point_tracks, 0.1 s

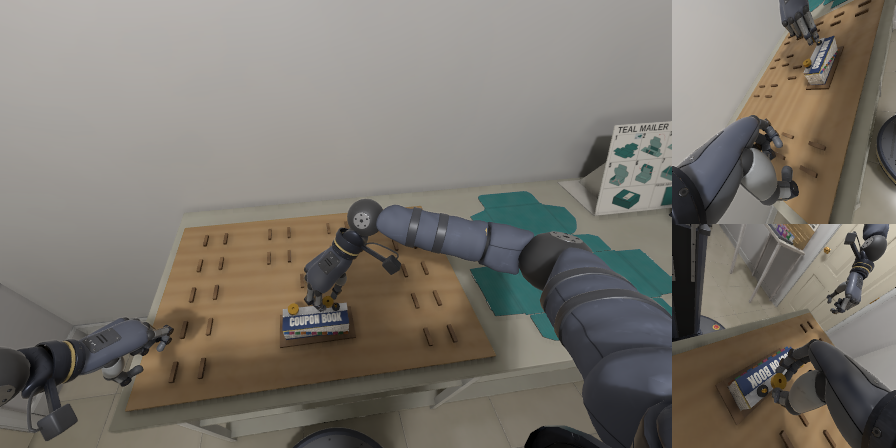R -18 172 627, 0 68 74, -82 42 -39, 18, tips 15 31 124, 24 66 126, 6 63 125, -10 42 57, -22 41 52. L -355 262 526, 0 68 73, -53 62 -57, 18, tips 17 -24 106, 17 -70 108, 6 -44 74, -10 -41 66, -21 -39 60. Base. Camera 1550, 0 -68 -73
0: (325.6, 269.1, 0.538)
1: (333.8, 293.5, 0.634)
2: (320.0, 302.3, 0.619)
3: (0.015, 0.031, 0.124)
4: (0.024, 0.066, 0.126)
5: (0.006, 0.063, 0.125)
6: (-0.010, 0.042, 0.057)
7: (-0.022, 0.041, 0.052)
10: (114.1, 335.4, 0.438)
11: (141.9, 367.9, 0.515)
12: (160.0, 350.0, 0.537)
13: (0.017, -0.024, 0.106)
14: (0.017, -0.070, 0.108)
15: (0.006, -0.044, 0.074)
16: (-0.010, -0.041, 0.066)
17: (-0.021, -0.039, 0.060)
base: (0.000, 0.000, 0.000)

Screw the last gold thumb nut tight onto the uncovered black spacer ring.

0: (331.2, 269.1, 0.539)
1: (335.9, 295.2, 0.631)
2: (327.5, 300.6, 0.622)
3: (0.017, 0.038, 0.122)
4: (0.024, 0.062, 0.125)
5: (0.006, 0.061, 0.124)
6: (-0.010, 0.041, 0.058)
7: (-0.021, 0.041, 0.052)
10: (114.2, 335.4, 0.438)
11: (141.9, 367.9, 0.515)
12: (160.1, 350.0, 0.537)
15: (0.007, -0.044, 0.074)
16: (-0.010, -0.040, 0.066)
